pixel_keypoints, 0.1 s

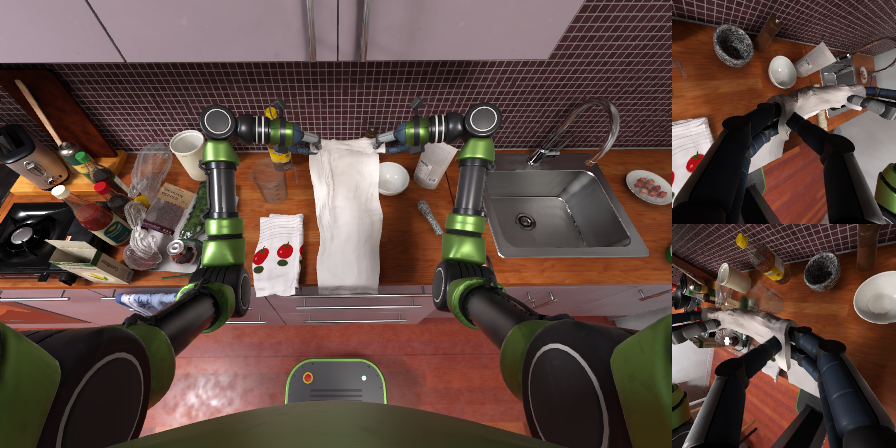R 115 -203 757, -59 3 81, 81 1 59, 0, tips 0 -7 146, 12 3 148, -12 4 147. L -57 -202 756, 59 2 81, 81 -2 -59, 0, tips 0 8 146, 12 -2 147, -12 -4 147. Base. Head 0 60. Camera 1828, 0 -50 -87

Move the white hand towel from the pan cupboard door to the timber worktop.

R577369539539386535545388534t500528483i500476487m500478488 L445370537481386531474389536t500472484i500522488m500523487 B500500500 E500500
